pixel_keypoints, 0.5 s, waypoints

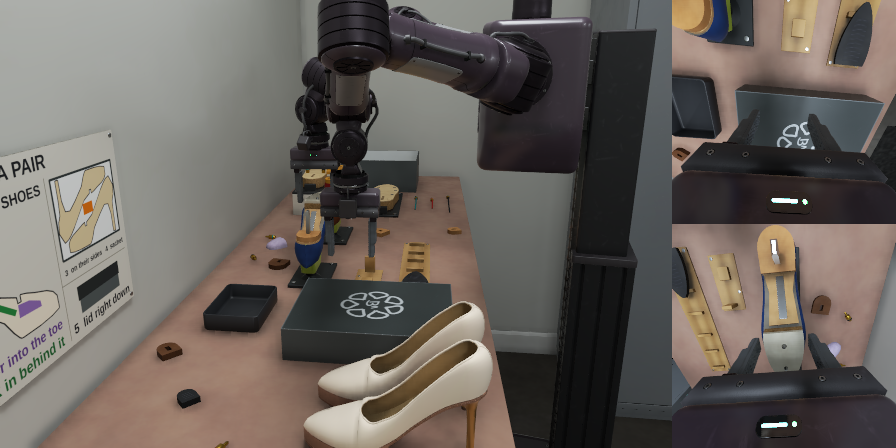R -46 -63 1347, 2 95 30, -99 -2 16, 69. L 30 50 1116, 2 95 30, 99 3 -16, 69. Base. Camera 507, -2 -96 -29

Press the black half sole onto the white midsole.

R479375500499450499463449500 L524447514549535513500532514 B500500500
